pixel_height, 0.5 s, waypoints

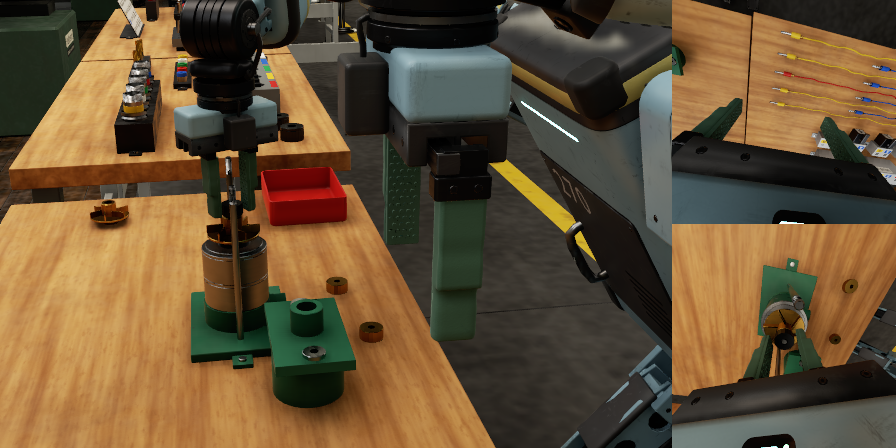R -129 348 956, 0 100 0, 84 0 54, 33. L 46 189 419, 0 100 0, 13 0 -99, 110. Base. Camera 516, 0 37 93, 100 1 0

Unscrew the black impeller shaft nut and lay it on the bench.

R231202167500485499484 L423263327 B500500500
